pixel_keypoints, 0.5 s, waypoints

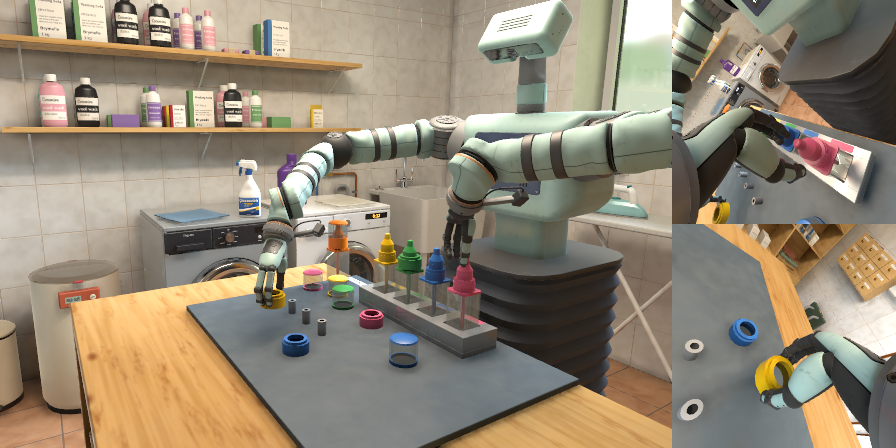R -127 146 981, -2 98 19, -30 18 -94, 44, tips 13 10 104, 18 67 105, 4 67 105. L 229 61 911, -1 98 19, 9 19 -98, 40, tips 12 -13 105, 18 -65 105, 3 -66 105. Base. Camera 1284, 0 -98 -19

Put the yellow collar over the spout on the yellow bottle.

R477461538476541530478550545t501521496i499486498m500491498 L566461491578566484551549499t500512500i500487500m500487500 B500500500
